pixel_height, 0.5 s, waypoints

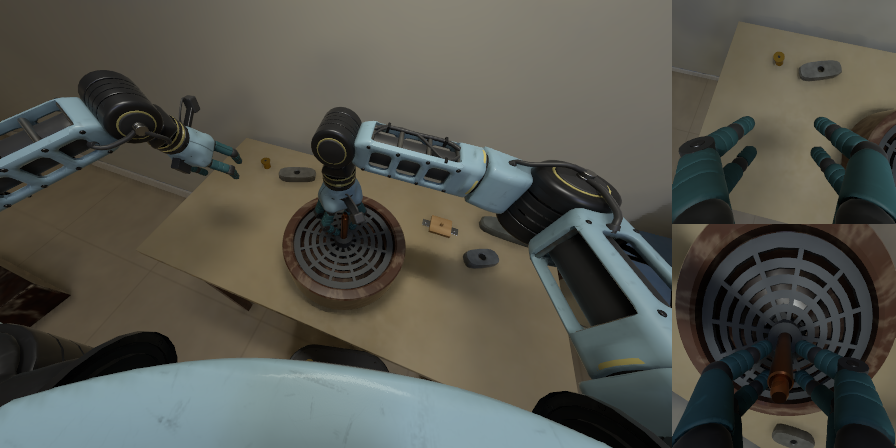R 12 430 293, 4 100 -2, -92 3 -40, 23, tips 19 -20 131, 19 19 131, -19 20 131, -19 -19 131. L -270 359 403, 8 88 48, 99 0 -16, 61, tips 19 39 131, 19 -38 131, -19 -39 131, -19 39 131. Base. Head 7 56. Camera 564, 0 83 56, 100 0 0

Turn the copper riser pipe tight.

R335228134500352500499i500500500m500499500r500500500 L219165206500500500501t500500500i500499500m500500500r500500500 B500500500 E500500
